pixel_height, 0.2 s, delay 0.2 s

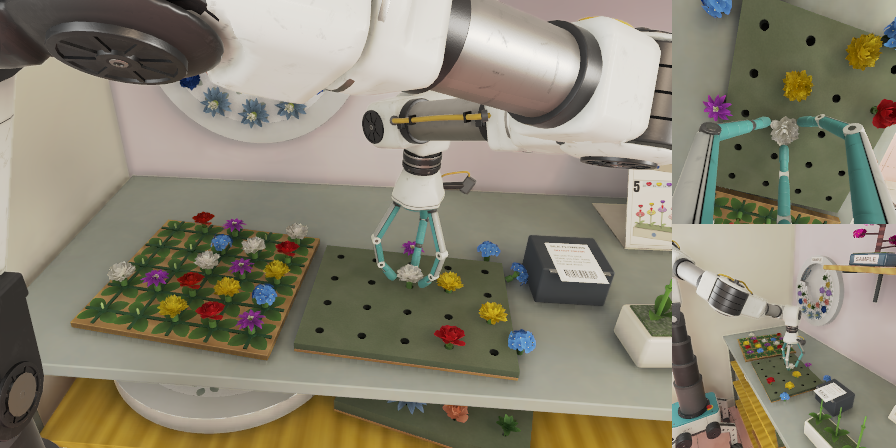R 135 557 753, -1 100 0, -40 0 -92, 46, tips 0 -30 200, 25 15 199, -26 15 199. Base. Camera 604, 0 52 86, 100 -1 0

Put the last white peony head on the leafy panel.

R399239120500501500497t500501500i498498500m502499500 B500500500
